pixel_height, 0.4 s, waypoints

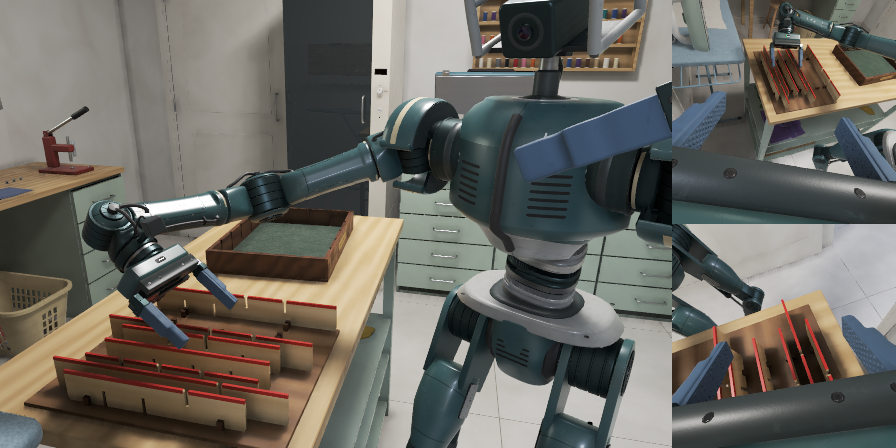R -193 359 639, 75 59 -30, -38 1 -93, 110. L 153 50 315, -68 46 57, 64 0 77, 110. Base. Camera 523, 0 31 95, 100 0 0

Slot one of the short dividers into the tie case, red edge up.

R195324154505483517500 L570144472 B500500500
